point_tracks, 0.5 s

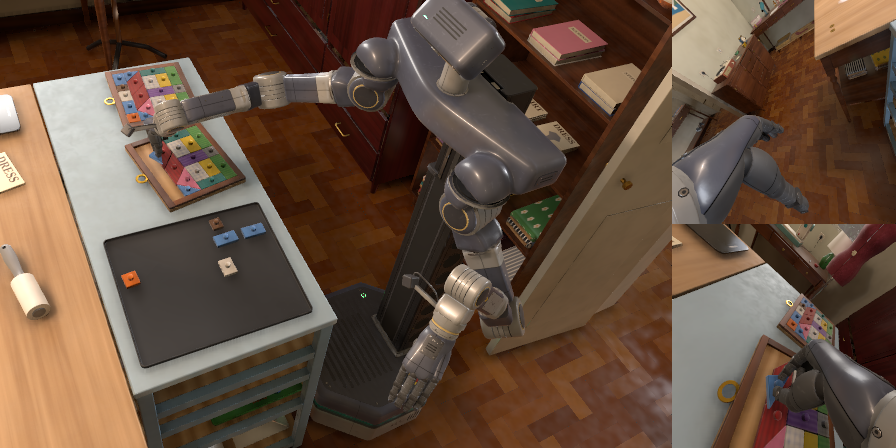R -494 -204 1697, -14 64 75, -48 -71 52, 2, tips 15 34 125, 16 58 126, 7 44 64, -10 42 57, -22 41 52. L 148 312 1254, -14 64 76, 53 -60 60, 96, tips 15 12 123, 21 -106 124, 4 -106 125, -13 -107 122, -28 -104 102. Base. Camera 1296, 14 -64 -75
0: (151.9, 115.3, 1.607)
1: (157.0, 151.6, 1.692)
2: (154.3, 146.4, 1.703)
3: (0.015, 0.034, 0.125)
4: (0.016, 0.058, 0.126)
5: (0.007, 0.044, 0.064)
6: (-0.010, 0.042, 0.057)
7: (-0.022, 0.041, 0.052)
10: (421.8, 347.4, 1.164)
11: (420.2, 355.5, 1.289)
12: (394.0, 398.1, 1.219)
13: (0.015, 0.012, 0.123)
14: (0.021, -0.106, 0.124)
15: (0.004, -0.106, 0.125)
16: (-0.013, -0.107, 0.122)
17: (-0.028, -0.104, 0.102)
base: (0.000, 0.000, 0.000)

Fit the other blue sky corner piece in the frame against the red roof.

0: (145.4, 99.6, 1.657)
1: (149.1, 135.5, 1.741)
2: (149.5, 130.7, 1.754)
3: (0.016, 0.042, 0.122)
4: (0.017, 0.051, 0.124)
6: (-0.011, 0.042, 0.057)
7: (-0.021, 0.040, 0.053)
10: (421.8, 347.4, 1.164)
11: (420.3, 355.5, 1.289)
12: (394.1, 398.1, 1.219)
